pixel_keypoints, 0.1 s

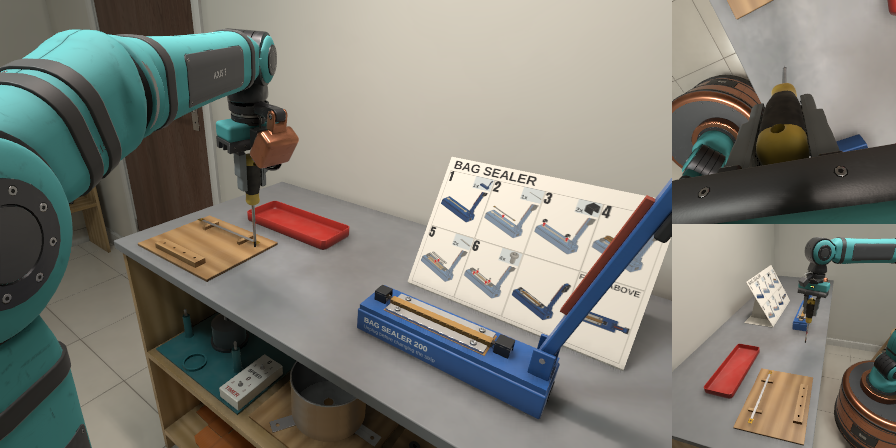R -162 -82 797, -6 87 49, 73 -30 61, 31. Base. Camera 518, 2 -91 -42

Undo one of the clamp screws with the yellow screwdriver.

R449350457445449469454445446 B500500500
